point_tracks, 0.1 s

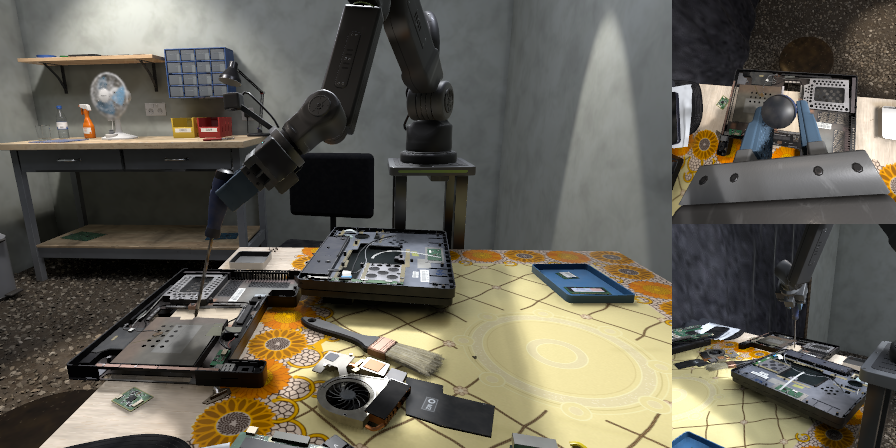R -157 -44 644, -76 65 4, -16 -25 95, 30. Camera 1032, -2 -97 -25
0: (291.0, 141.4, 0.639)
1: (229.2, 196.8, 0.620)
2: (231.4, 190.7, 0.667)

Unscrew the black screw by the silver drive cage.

0: (281.7, 132.0, 0.634)
1: (229.5, 196.8, 0.622)
2: (231.9, 191.1, 0.667)
